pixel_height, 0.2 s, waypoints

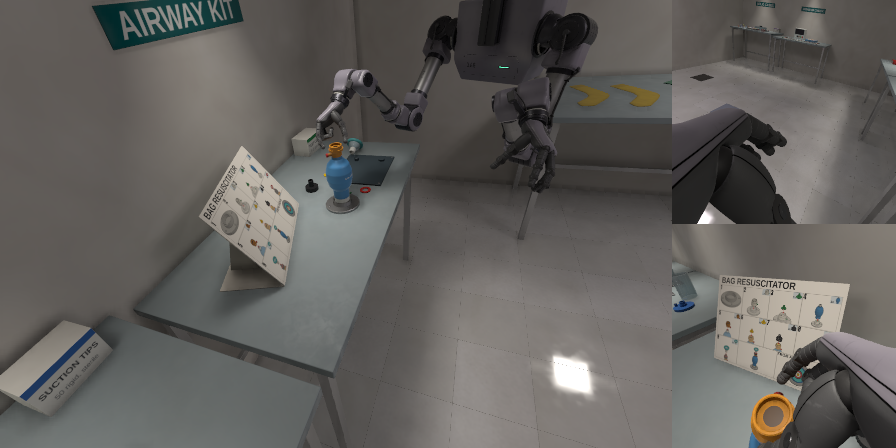R -58 409 999, 18 78 -59, -98 9 -18, 42, tips 15 8 124, 24 84 126, 5 44 73, -11 40 66, -27 37 59. L 389 411 679, -62 74 -26, -39 0 92, 96, tips 15 12 123, 26 -105 124, 5 -106 125, -16 -106 122, -40 -102 103. Base. Camera 654, -7 60 80, 99 12 0

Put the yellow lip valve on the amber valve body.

R330133269500502500499t500501500i500500500m500500500r500500500l500500500 L513173243
